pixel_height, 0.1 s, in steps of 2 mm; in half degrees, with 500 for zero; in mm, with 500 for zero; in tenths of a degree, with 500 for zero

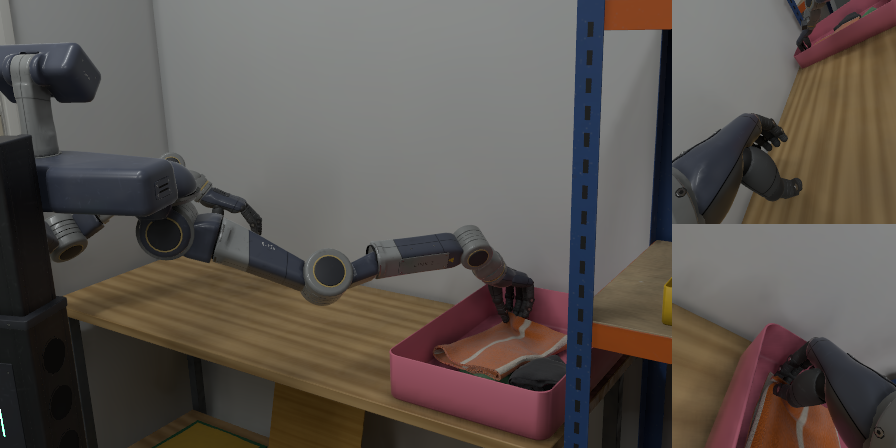R 335 680 1612, 11 99 9, 74 -14 66, 1, tips 14 37 125, 22 54 126, 5 52 128, -13 48 122, -28 49 109. L -261 560 1857, 17 99 0, -99 17 2, 58, tips 15 -10 125, 21 -84 125, 4 -84 125, -13 -84 122, -27 -86 109. Base. Camera 1522, -1 28 96, 100 5 0

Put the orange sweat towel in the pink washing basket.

R508313421502500498499t501503496i499505499m499507497r500512501l499514501 L238239481500500500501t500501500m500499500r500501500l500500500
